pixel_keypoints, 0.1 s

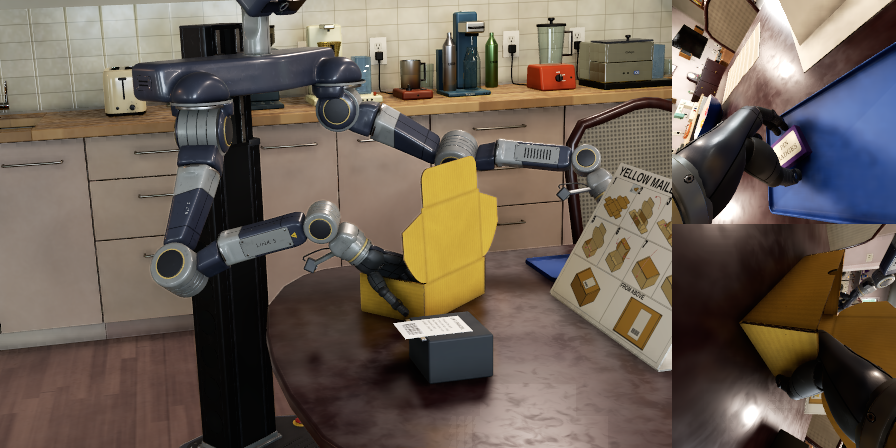R 136 166 1789, 46 82 -32, 66 -8 75, 5, tips 12 37 123, 21 57 124, 4 57 124, -12 57 121, -28 57 109. L 660 72 2084, 24 91 34, -46 -20 87, 65, tips 15 -7 125, 24 -87 125, 6 -87 125, -10 -40 66, -21 -39 60. Base. Camera 1368, -4 -97 -24

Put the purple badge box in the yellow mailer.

R539557500566636501572633499t505516494i499492497m500498499r500500500l500500500 L783475500778541499804554501t500500500i500500500m500500500r500500500l500500500 B500500500
